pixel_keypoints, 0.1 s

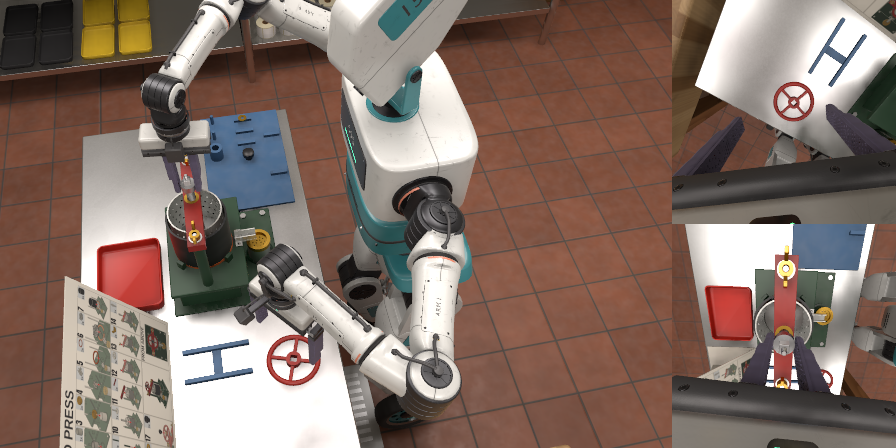R -309 -83 1403, -1 57 82, 100 -6 6, 31. L -94 219 1316, -1 57 82, -77 -53 36, 128. Base. Camera 1409, 1 -57 -82

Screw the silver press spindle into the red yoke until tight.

R342382500337441500367439500 L448622500424633500480699500 B500500500
